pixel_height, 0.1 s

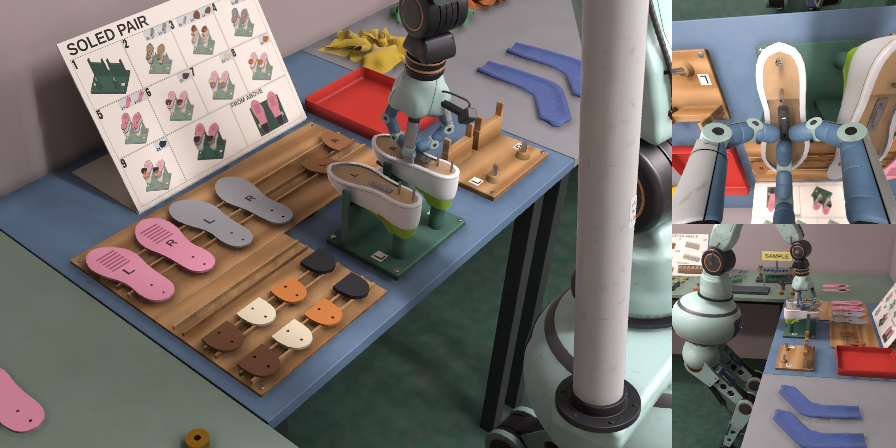R 125 726 1142, -6 100 7, -96 -3 -28, 10, tips 0 -14 133, 13 7 133, -10 6 132. Base. Camera 849, 0 61 79, 100 -1 0

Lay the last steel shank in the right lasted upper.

R410153118500500500490t500504498i497496497m502499499 B500500500
